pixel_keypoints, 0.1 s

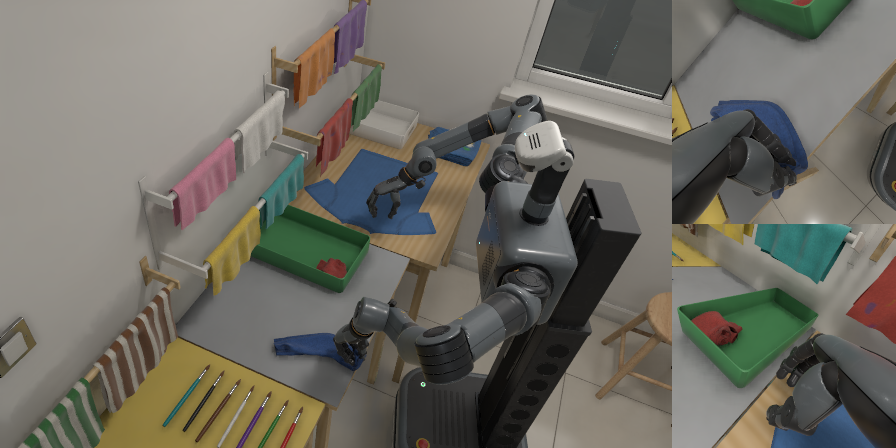R 154 -35 1841, -10 88 47, -99 -15 8, 35, tips 17 21 123, 26 73 125, 6 73 125, -15 73 121. L 61 358 1529, 25 84 49, 77 14 -62, 0, tips 16 -36 125, 24 -52 125, 6 -52 126, -13 -48 121. Base. Camera 1346, 7 -73 -68

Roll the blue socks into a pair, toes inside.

R550433500555485500535481500t500500500i500500500m500499500r500499500 L506642509523693501518691502t506462481i498521490m500513493r500499500 B500500500
